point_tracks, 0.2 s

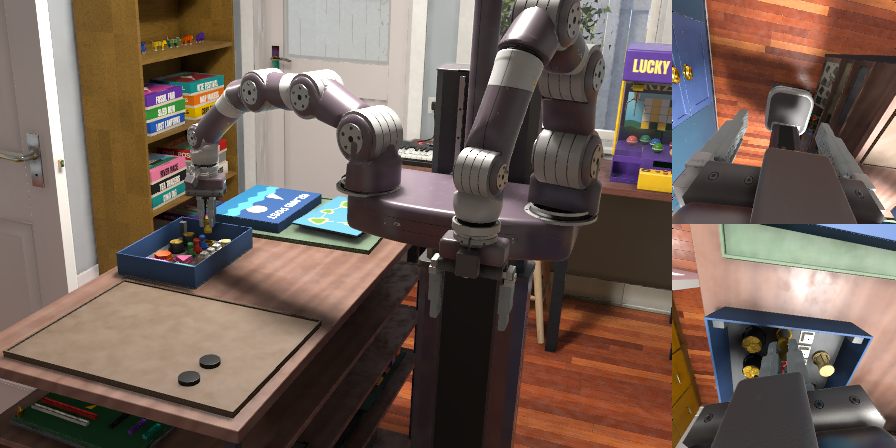R -330 -7 1969, -1 94 34, 100 3 -5, 13. L 203 136 1170, -1 94 34, -92 -15 36, 94. Base. Camera 738, 2 -94 -34
0: (204.4, 175.2, 1.928)
1: (200.1, 220.0, 1.970)
2: (212.9, 220.4, 1.968)
10: (473.9, 239.0, 1.129)
11: (431.8, 305.6, 1.190)
12: (505.3, 319.6, 1.149)
base: (0.000, 0.000, 0.000)

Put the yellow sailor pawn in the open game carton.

0: (204.6, 182.7, 1.934)
1: (202.7, 227.2, 1.975)
2: (210.5, 227.5, 1.974)
10: (474.1, 239.2, 1.129)
11: (431.9, 305.6, 1.190)
12: (505.4, 319.8, 1.149)
